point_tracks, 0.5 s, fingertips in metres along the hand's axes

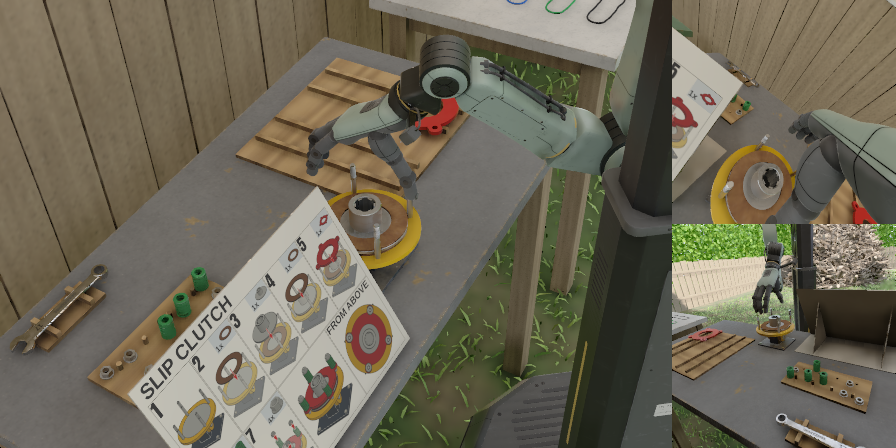R 41 -67 1466, 3 75 66, -90 -27 35, 115, tips 19 -28 138, 27 140 140, 5 141 140, -16 141 136. Base. Camera 1149, -6 -72 -69
0: (359.5, 118.5, 1.387)
1: (399.9, 191.7, 1.442)
2: (322.8, 170.5, 1.489)
3 thumb: (0.019, -0.028, 0.138)
4 index: (0.027, 0.140, 0.140)
5 middle: (0.005, 0.141, 0.140)
6 ring: (-0.016, 0.141, 0.136)
base: (0.000, 0.000, 0.000)

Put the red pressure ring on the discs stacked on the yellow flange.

0: (374.6, 96.4, 1.459)
1: (412.8, 166.3, 1.516)
2: (338.9, 146.8, 1.563)
3 thumb: (0.019, -0.029, 0.137)
4 index: (0.027, 0.141, 0.139)
5 middle: (0.005, 0.142, 0.139)
6 ring: (-0.016, 0.142, 0.135)
base: (0.000, 0.000, 0.001)
